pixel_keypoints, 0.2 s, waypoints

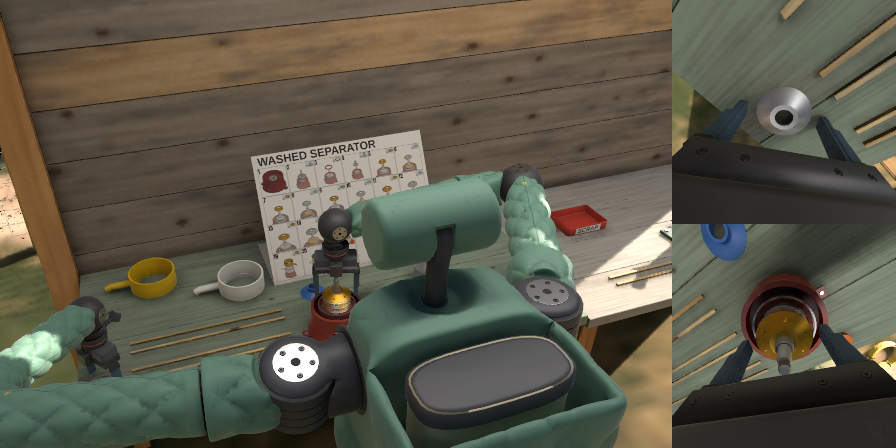R 1 179 1693, 2 84 54, 100 -2 1, 94. L -591 390 1599, 1 84 54, 83 29 -47, 97. Base. Camera 1199, -2 -84 -54

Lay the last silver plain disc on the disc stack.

R499540497479595498520593498 L260679503286745503256717503 B500500500
